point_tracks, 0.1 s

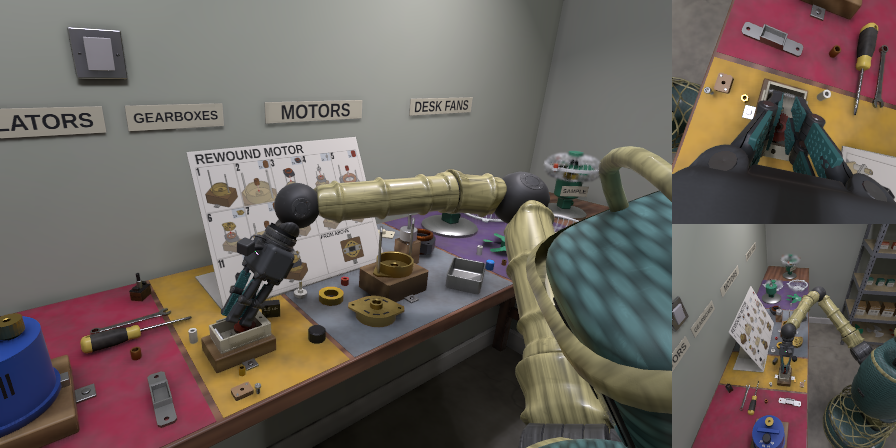R -184 168 765, -48 88 0, -56 -31 77, 14. Camera 518, 2 -93 -35
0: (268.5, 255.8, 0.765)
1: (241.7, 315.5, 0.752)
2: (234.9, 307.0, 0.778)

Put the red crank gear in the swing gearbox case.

0: (268.6, 258.3, 0.767)
1: (241.4, 317.4, 0.755)
2: (235.5, 309.9, 0.778)
